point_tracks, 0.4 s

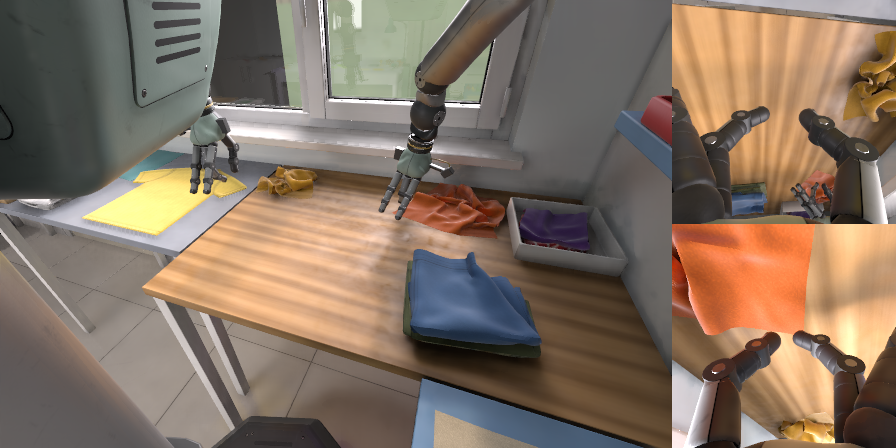R 194 -72 834, -5 75 66, -58 52 -63, 11, tips 0 -12 145, 23 103 129, 0 16 147, -23 104 128. L -271 -131 765, 17 78 60, 34 -62 71, 28, tips 0 24 145, 23 -98 133, 0 -22 147, -23 -103 129. Base. Camera 482, -5 -81 -58
0: (415.6, 157.1, 0.755)
1: (408.4, 193.8, 0.844)
2: (403.5, 199.1, 0.825)
3: (0.000, -0.012, 0.145)
4: (0.023, 0.103, 0.129)
5: (0.000, 0.016, 0.147)
6: (-0.023, 0.104, 0.128)
10: (206.5, 123.7, 0.694)
11: (232.4, 165.8, 0.783)
12: (221.0, 175.4, 0.748)
13: (0.000, 0.024, 0.145)
14: (0.023, -0.098, 0.133)
15: (0.000, -0.022, 0.147)
16: (-0.023, -0.103, 0.129)
base: (0.000, 0.000, 0.000)

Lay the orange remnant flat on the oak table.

0: (418.5, 165.4, 0.779)
1: (410.8, 200.8, 0.867)
2: (405.8, 205.7, 0.847)
4: (0.023, 0.105, 0.127)
5: (0.000, 0.017, 0.147)
6: (-0.023, 0.103, 0.129)
10: (206.6, 123.7, 0.694)
11: (232.6, 165.8, 0.784)
12: (221.1, 175.5, 0.749)
13: (0.000, 0.025, 0.145)
14: (0.023, -0.103, 0.129)
